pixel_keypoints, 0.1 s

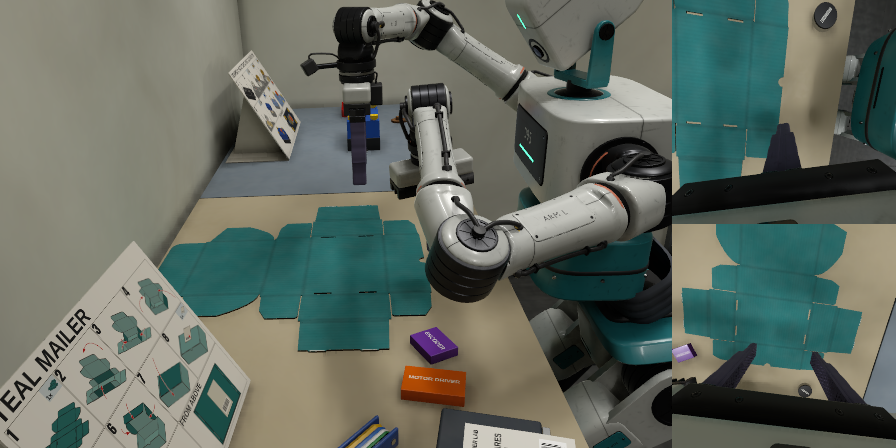R 46 -107 1122, 5 91 42, 5 -42 90, 100. L 173 38 1034, 12 86 50, 97 -22 14, 0. Base. Camera 1358, -5 -91 -42

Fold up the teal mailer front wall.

R510366523511474523513439521 L590436511595529502584532502 B500500500
